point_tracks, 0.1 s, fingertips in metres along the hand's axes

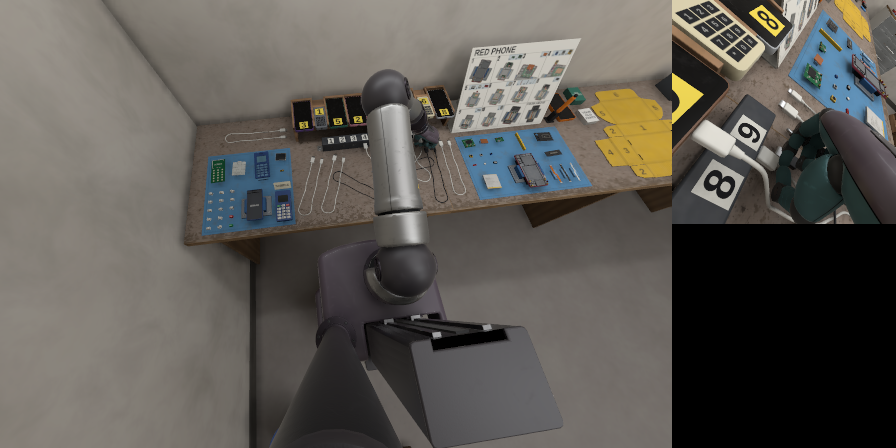R 367 -333 963, 0 37 93, 99 -12 5, 0, tips 17 39 108, 20 51 109, 7 44 74, -10 40 66, -22 39 59. Base. Camera 793, 0 -36 -93
0: (431.7, 123.8, 0.851)
1: (418.2, 145.8, 0.962)
2: (422.7, 145.3, 0.963)
3 thumb: (0.017, 0.039, 0.108)
4 index: (0.020, 0.051, 0.109)
5 middle: (0.007, 0.044, 0.074)
6 ring: (-0.010, 0.040, 0.066)
7 little: (-0.022, 0.039, 0.059)
base: (0.000, 0.000, 0.000)

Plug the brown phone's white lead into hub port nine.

0: (430.3, 120.6, 0.852)
1: (417.0, 142.8, 0.964)
2: (421.6, 142.3, 0.965)
3 thumb: (0.019, 0.053, 0.098)
4 index: (0.022, 0.037, 0.098)
5 middle: (0.007, 0.044, 0.071)
6 ring: (-0.010, 0.040, 0.063)
7 little: (-0.021, 0.039, 0.057)
